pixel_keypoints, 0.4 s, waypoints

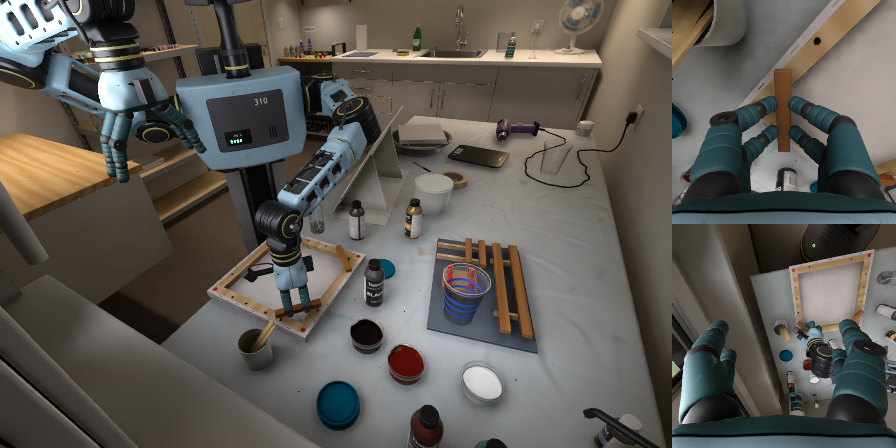R -294 -112 531, 6 82 57, 63 -47 62, 112, tips 19 -66 131, 19 66 131, -19 66 131, -19 -66 131. L -86 180 712, 9 84 53, -24 -50 83, 8, tips 19 11 129, 19 -13 131, -19 -12 131, -19 12 130. Base. Camera 602, -6 -82 -57

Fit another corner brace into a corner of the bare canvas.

R293282501282419501359379500 L453564513461621506462630516t500467477i500549451m500548452r500454456 B500500500
